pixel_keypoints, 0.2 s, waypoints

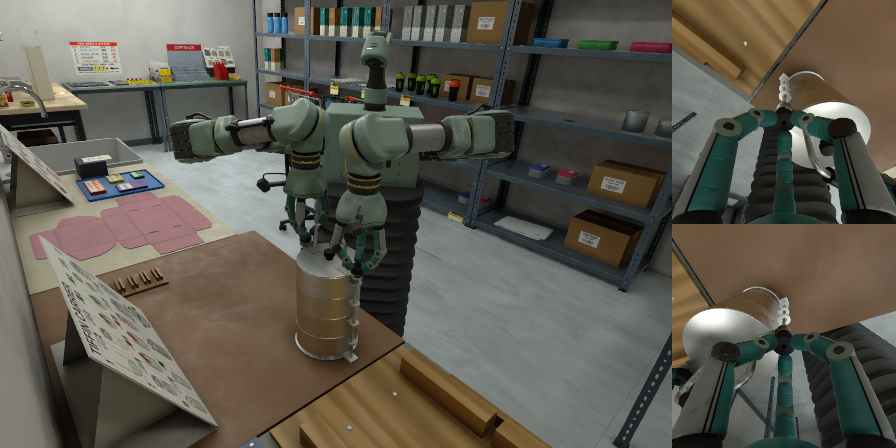R -68 14 884, -4 90 43, 17 -42 89, 19, tips 0 -17 147, 15 8 146, -15 10 147. L 43 73 772, -4 90 43, -94 12 -33, 19, tips 0 17 147, 15 -9 146, -15 -8 146. Base. Camera 1499, 4 -90 -43

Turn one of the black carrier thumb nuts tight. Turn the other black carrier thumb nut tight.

R469434499462513507476506494t500500500i500501500m499499500 L525473500513555515529559486t500500500i500500500m500498501 B500500500
